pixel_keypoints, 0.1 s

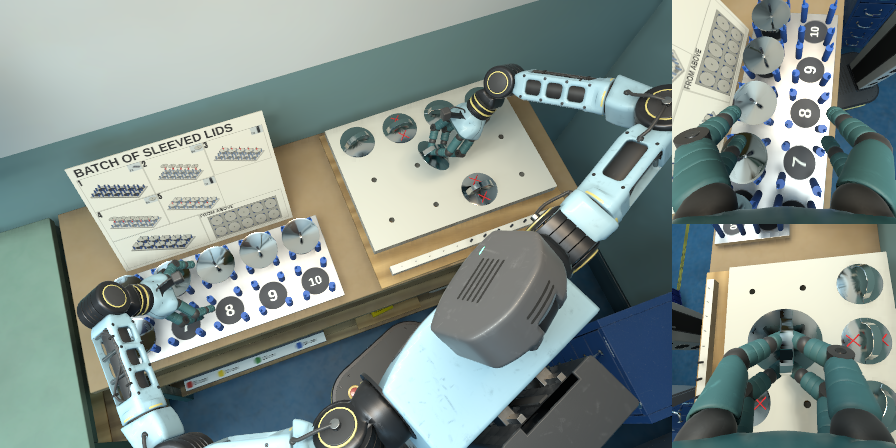R 239 -170 1234, -48 56 68, -34 -83 44, 0, tips 18 -1 129, 19 8 129, -19 7 129, -19 -3 129. L -301 141 1121, 48 0 88, 46 85 -25, 88, tips 19 52 131, 19 -53 131, -19 -52 131, -19 52 131. Base. Camera 2057, 0 -36 -93

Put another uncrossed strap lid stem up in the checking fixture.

R611354493574413474569403475t500517490i500473484m500474484r500525484 L336594507395602495373541493t500501500m500500500r500500500 B500500500
